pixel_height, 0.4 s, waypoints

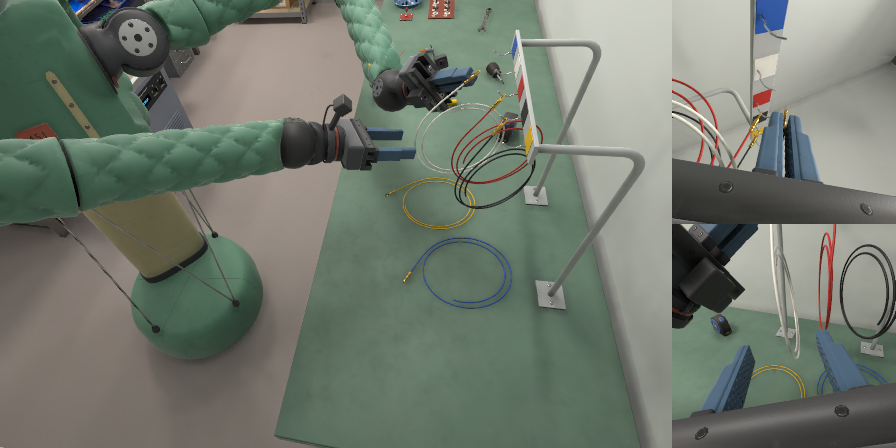R 72 503 571, 95 26 18, 23 -16 -96, 59. L 183 400 611, 54 -51 -66, -62 -78 10, 5. Camera 764, -8 79 61, 99 11 0

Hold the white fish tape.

R420143251500500500500 L466076364500500500495
